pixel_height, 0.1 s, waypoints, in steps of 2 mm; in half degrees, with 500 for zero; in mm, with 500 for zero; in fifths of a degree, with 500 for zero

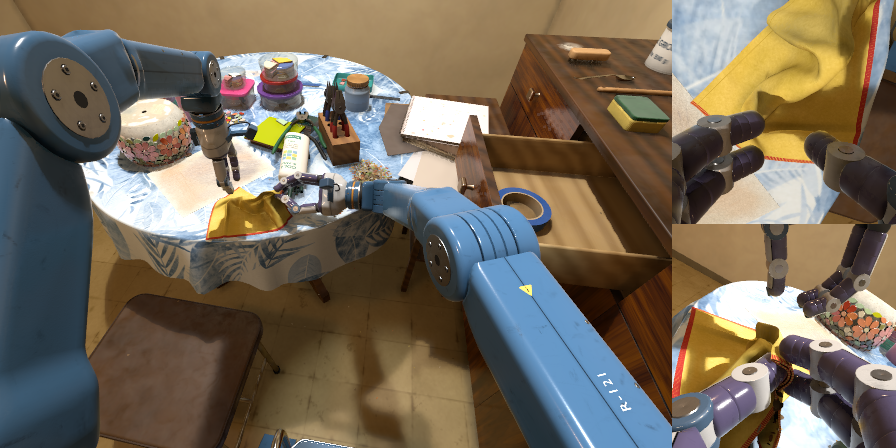R -120 481 527, -98 11 18, 9 -55 83, 0, tips 0 -6 147, 12 5 148, -12 6 148. L -237 462 543, 1 100 1, 14 0 -99, 23, tips 0 21 145, 12 -19 147, -12 -19 147. Head 9 47. Camera 1320, 0 74 67, 100 0 0

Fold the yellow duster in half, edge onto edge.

R282192420500500500500t500520490i500485493m500485493 L209185419500517501501t500499500i500501500m500499500 E499500
